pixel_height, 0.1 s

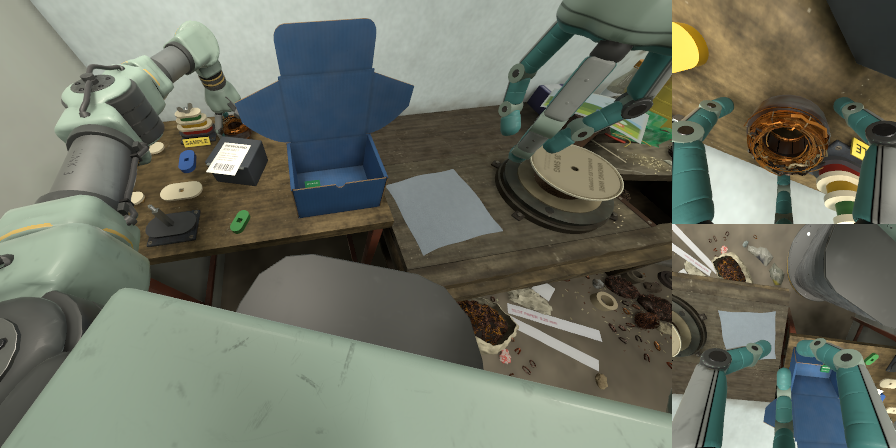R 212 155 209, 0 100 0, -98 0 21, 34, tips 0 -25 146, 22 13 147, -22 13 147. L -321 450 652, -2 99 17, -32 15 -93, 123, tips 0 69 147, 60 -35 146, -60 -35 147. Base. Camera 483, 0 85 53, 100 0 0

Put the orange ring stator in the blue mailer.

R531136328500500500501t500500500i500500500m500500500 L236127033500500500501t500500500i500500500m500500500
